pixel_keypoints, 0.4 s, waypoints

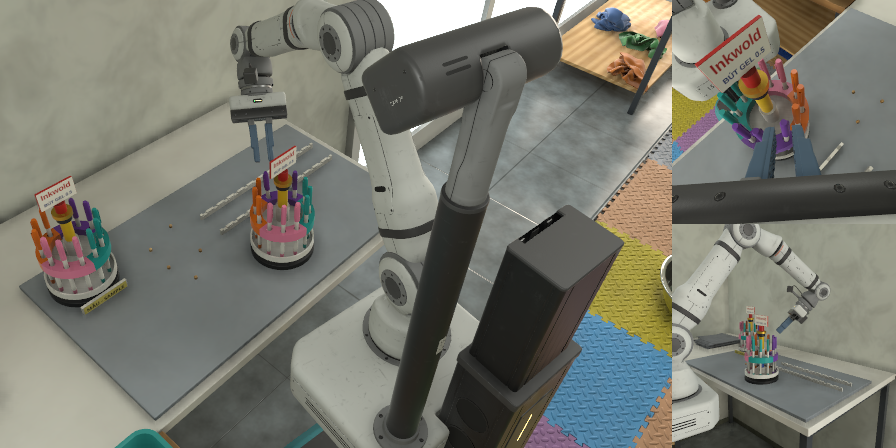R -145 -137 1302, 11 99 2, -99 11 -9, 16. Base. Camera 1033, 6 -71 -70

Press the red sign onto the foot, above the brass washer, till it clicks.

R422325500437412500419415500 B500500500
